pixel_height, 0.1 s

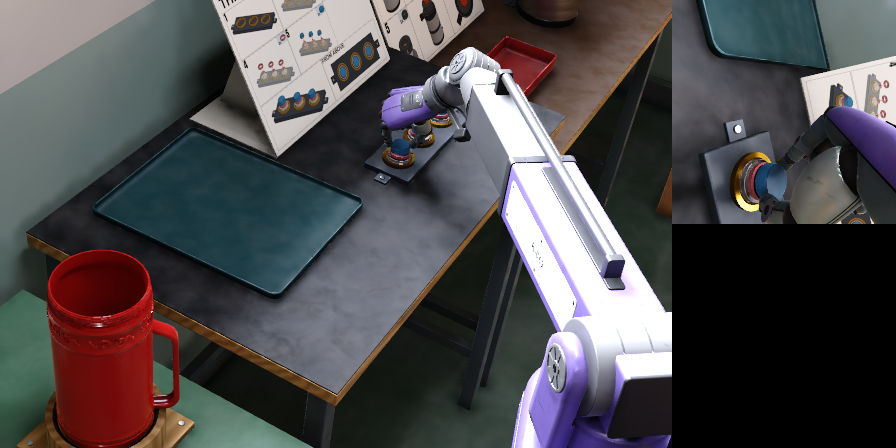R 227 1148 1608, 10 91 41, -99 9 4, 10, tips 16 25 122, 15 68 123, 7 32 70, -8 29 64, -17 31 56. Base. Camera 1200, 6 64 76, 100 -10 0

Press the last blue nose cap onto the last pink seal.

R399141052500500500490t501512497i502489498m500500500r500500499l501500501 B500500500
